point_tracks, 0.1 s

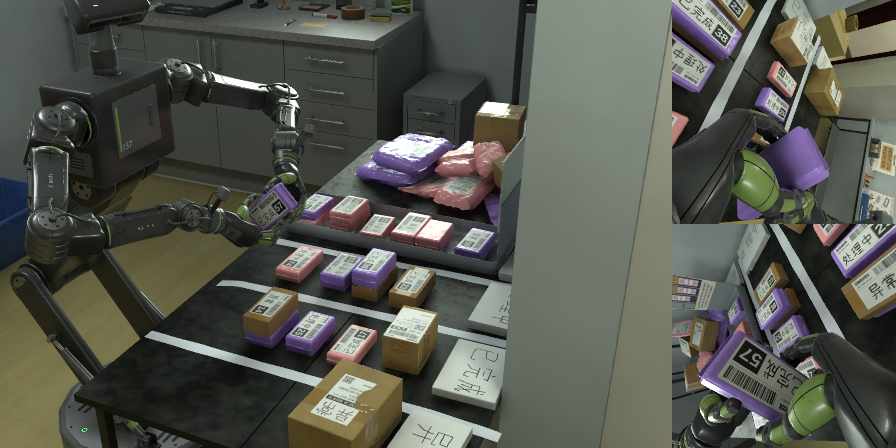R -166 -22 1957, 45 -39 80, 63 78 2, 79, tips 15 -4 124, 23 88 125, 7 91 125, -10 40 66, -21 39 59. L -136 -50 1938, -44 41 -80, -65 -76 -3, 61, tips 14 -10 125, 23 -85 125, 6 -85 125, -10 -42 56, -22 -42 51. Base. Camera 1073, -2 -89 -45
0: (237.4, 234.1, 1.861)
1: (251.8, 197.6, 1.956)
2: (278.2, 230.1, 1.958)
3: (0.015, -0.004, 0.124)
4: (0.023, 0.088, 0.125)
5: (0.007, 0.091, 0.125)
6: (-0.010, 0.040, 0.066)
7: (-0.021, 0.039, 0.059)
10: (301.2, 182.5, 2.034)
11: (265.9, 188.4, 1.937)
12: (288.4, 214.6, 1.940)
13: (0.014, -0.010, 0.125)
14: (0.023, -0.085, 0.125)
15: (0.006, -0.085, 0.125)
16: (-0.010, -0.042, 0.056)
17: (-0.022, -0.042, 0.051)
base: (0.000, 0.000, 0.000)

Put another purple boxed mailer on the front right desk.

0: (237.9, 233.8, 1.862)
1: (252.4, 197.5, 1.957)
2: (278.6, 229.8, 1.959)
3: (0.015, -0.009, 0.124)
4: (0.024, 0.082, 0.126)
5: (0.007, 0.086, 0.125)
6: (-0.010, 0.040, 0.065)
10: (301.2, 182.4, 2.034)
11: (268.0, 190.8, 1.937)
12: (286.4, 212.2, 1.939)
13: (0.018, -0.044, 0.117)
14: (0.023, -0.067, 0.123)
15: (0.006, -0.068, 0.121)
17: (-0.021, -0.042, 0.051)
